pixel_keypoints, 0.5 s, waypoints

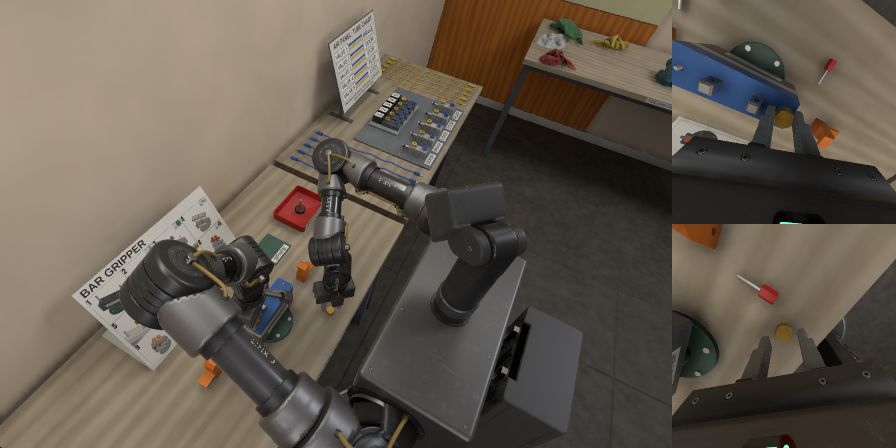R -15 245 1163, -9 64 76, 96 -16 25, 37. L -211 249 1010, -8 64 77, -26 73 -64, 25. Base. Camera 1886, 9 -64 -76

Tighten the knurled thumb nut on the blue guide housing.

R498589500 L415607499418658494419626504 B500500500
